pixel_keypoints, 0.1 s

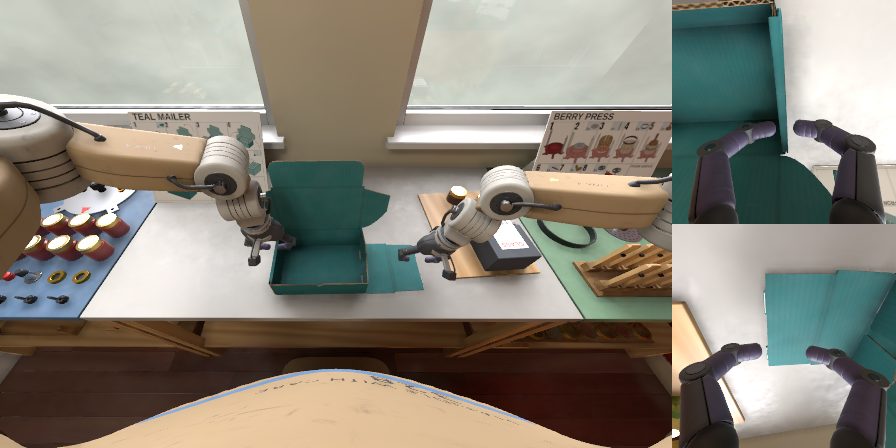R 224 102 629, -15 46 87, -99 -7 -14, 46, tips 0 -32 130, 0 31 131. L -165 65 606, 1 45 89, -100 1 1, 18, tips 0 18 130, 0 -16 130. Base. Head 0 52. Camera 1402, 0 -62 -79

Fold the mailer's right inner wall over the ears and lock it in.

R602528500590554501566552499t500500501i500500500 L425495462430527467448527468t500500500i500499500 E501500
